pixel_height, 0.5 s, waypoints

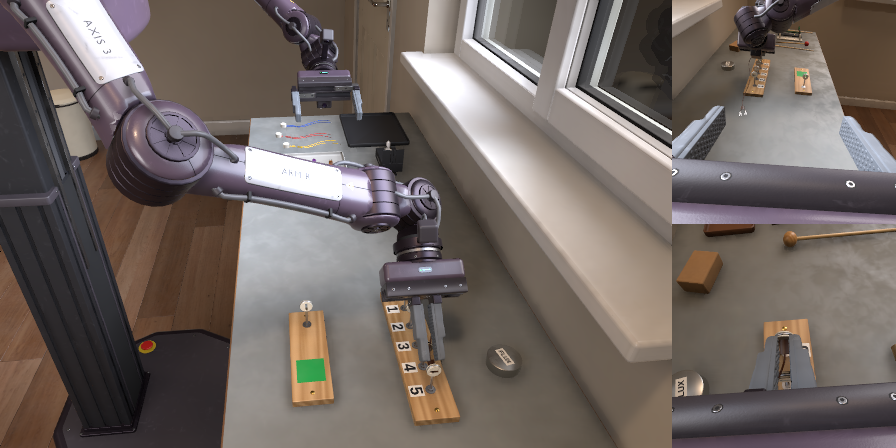R 129 511 457, 8 63 -78, -99 -1 -11, 9. L -13 369 946, 11 27 -96, -99 -1 -12, 110. Camera 577, 0 56 83, 100 0 0

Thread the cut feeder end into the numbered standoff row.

R431354066500500500491 L328113207
